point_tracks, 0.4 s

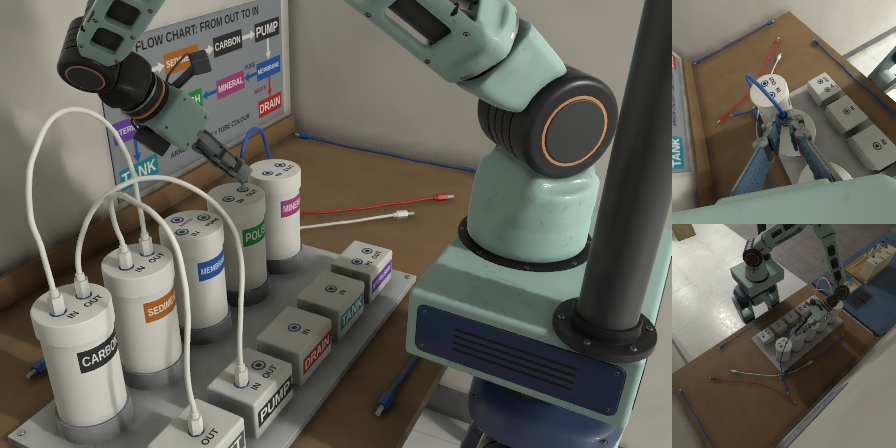R -153 -85 1003, 47 40 78, 72 34 -61, 14. Base. Camera 626, 1 -88 -48
0: (180.3, 124.9, 0.909)
1: (225.6, 163.0, 1.013)
2: (239.8, 169.6, 0.993)
base: (0.000, 0.000, 0.000)

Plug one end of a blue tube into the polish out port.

0: (180.7, 131.7, 0.914)
1: (228.5, 170.4, 1.014)
2: (236.8, 174.4, 1.002)
